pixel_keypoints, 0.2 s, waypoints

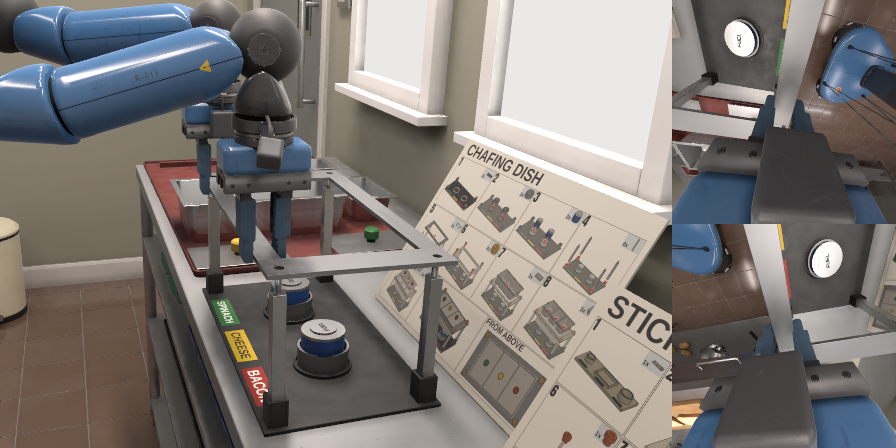R -83 27 798, -5 94 33, 94 -7 33, 27. L -174 -59 1037, -5 95 32, -94 6 -34, 27. Base. Camera 490, 4 -95 -32

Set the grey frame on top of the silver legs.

R425390507410546509440541504 L379327505370448507393446503 B500500500
